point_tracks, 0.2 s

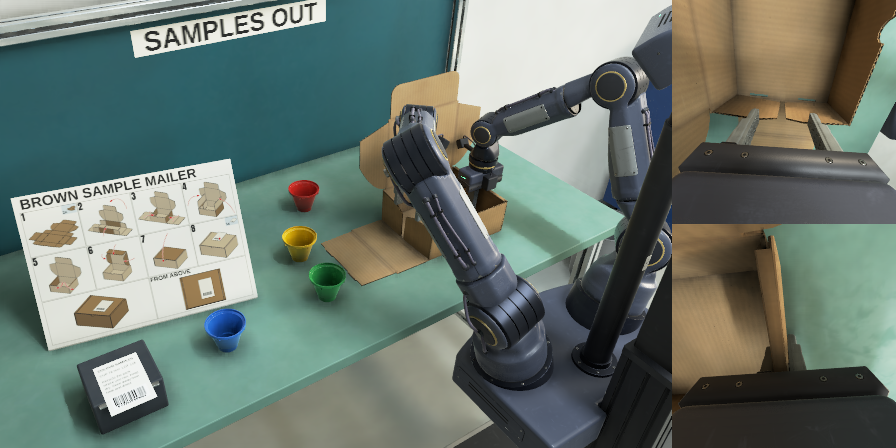R 357 -44 1613, -2 81 59, 85 -29 43, 10. L 171 -40 1466, -2 81 59, 54 51 -67, 69. Base. Camera 923, 2 -81 -59
0: (480.8, 165.9, 1.542)
1: (468.9, 207.5, 1.607)
2: (477.6, 204.3, 1.620)
10: (412.7, 161.9, 1.395)
11: (419.9, 215.6, 1.436)
12: (396.5, 197.1, 1.496)
base: (0.000, 0.000, 0.000)

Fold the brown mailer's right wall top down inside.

0: (480.5, 171.2, 1.552)
1: (466.4, 213.4, 1.612)
2: (479.4, 208.6, 1.632)
10: (412.6, 166.4, 1.399)
11: (420.5, 220.1, 1.439)
12: (396.2, 201.0, 1.501)
